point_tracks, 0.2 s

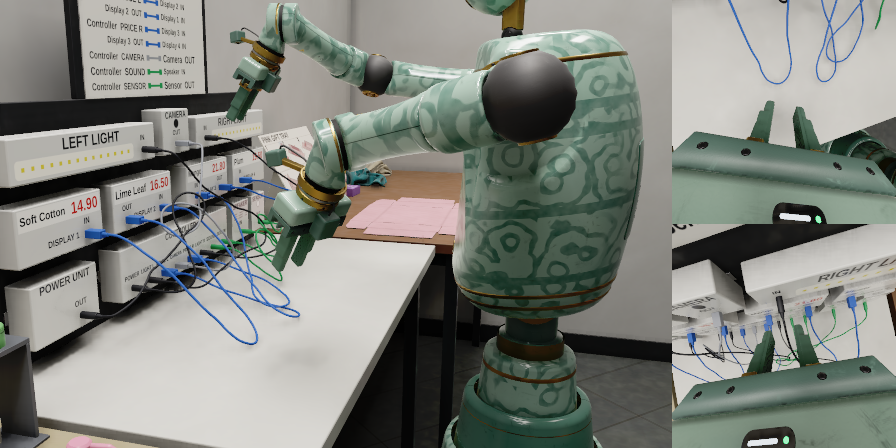R -207 -228 1363, -50 80 32, 28 -20 94, 29. L -71 53 990, -36 76 54, 71 -16 69, 28. Base. Camera 425, 0 -98 -22
0: (262.2, 62.0, 1.325)
1: (230.5, 113.6, 1.340)
2: (240.3, 112.5, 1.386)
10: (315.5, 195.8, 0.925)
11: (300.1, 255.1, 1.006)
12: (276.1, 261.2, 0.974)
base: (0.000, 0.000, 0.000)

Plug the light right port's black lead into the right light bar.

0: (286.5, 62.9, 1.312)
1: (254.6, 115.3, 1.328)
2: (263.7, 114.1, 1.374)
10: (315.6, 195.8, 0.925)
11: (300.2, 255.1, 1.007)
12: (276.1, 261.2, 0.974)
